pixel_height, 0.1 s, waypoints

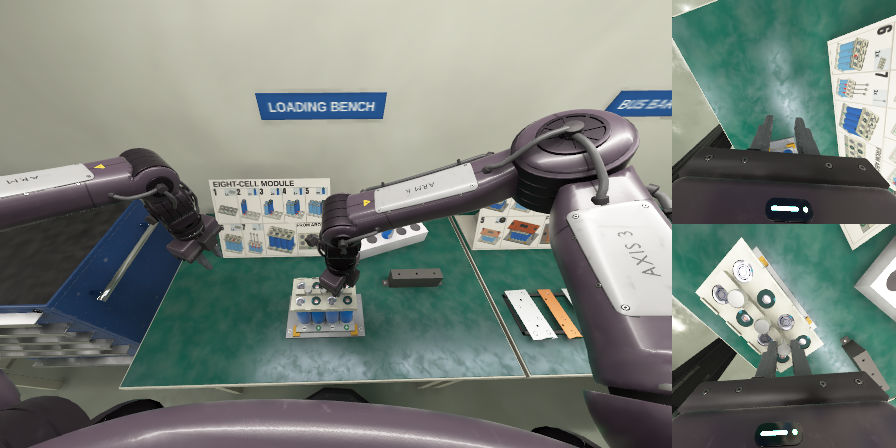R 11 569 269, 0 100 0, 55 0 84, 19. L -334 521 330, 0 100 0, 32 0 95, 31. Base. Camera 747, 0 75 66, 100 0 0

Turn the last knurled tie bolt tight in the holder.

R339287178500551500481 L212258226500500500500 B500500500
